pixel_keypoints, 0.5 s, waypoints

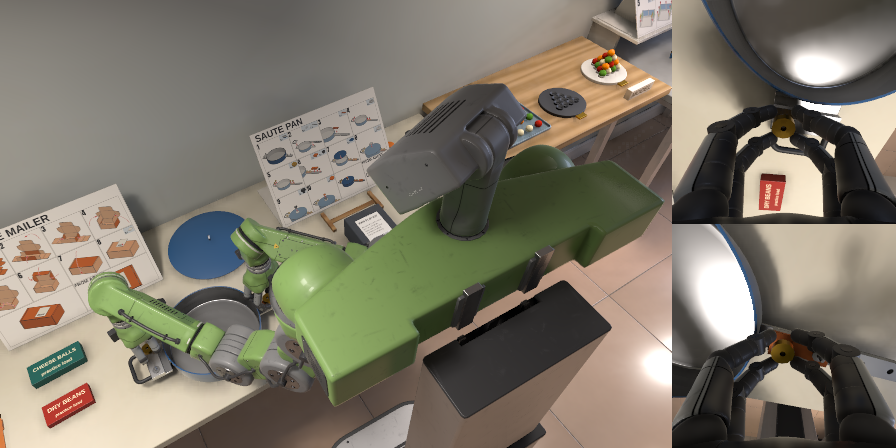R -178 193 1350, 4 64 77, 67 -59 45, 15, tips 19 -15 147, 18 15 146, -18 15 147, -18 -15 147. L -466 308 1272, 3 64 76, 64 58 -51, 15, tips 19 15 146, 18 -16 146, -18 -15 147, -18 15 147. Base. Camera 2041, -3 -64 -77

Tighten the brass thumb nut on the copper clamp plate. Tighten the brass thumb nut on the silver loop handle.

R425569499431614500431603499t500508500i500495500m500493500r500507500 L295648500316683507306684493t500494500i500505500m500507500r500493500 B500501500
